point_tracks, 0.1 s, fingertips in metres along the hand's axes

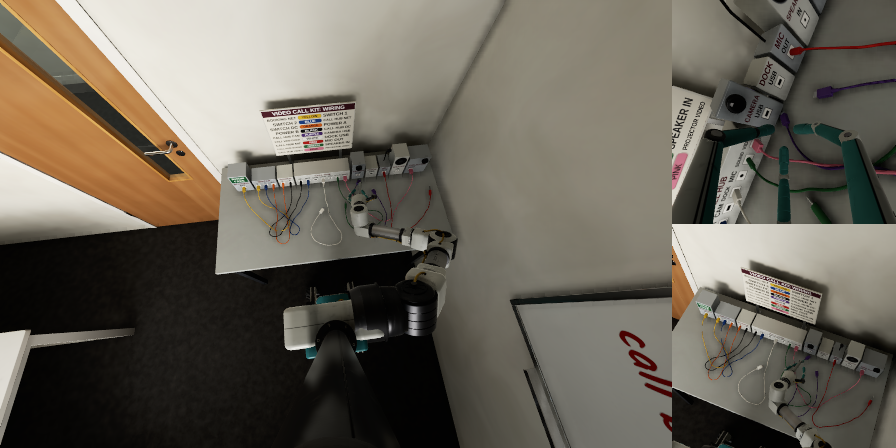R 126 -195 1293, 7 -54 84, -5 84 54, 33, tips 0 -23 200, 20 11 199, -20 11 200. Base. Camera 1203, 0 -36 -93
0: (357.9, 197.6, 1.192)
1: (358.1, 183.6, 1.278)
2: (357.1, 192.3, 1.307)
3 thumb: (0.000, -0.023, 0.200)
4 index: (0.020, 0.011, 0.199)
5 middle: (-0.020, 0.011, 0.200)
base: (0.000, 0.000, 0.000)

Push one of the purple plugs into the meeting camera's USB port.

0: (357.8, 189.9, 1.222)
1: (358.0, 176.7, 1.308)
2: (357.1, 185.2, 1.336)
3 thumb: (0.000, -0.022, 0.200)
4 index: (0.020, 0.012, 0.200)
5 middle: (-0.019, 0.011, 0.200)
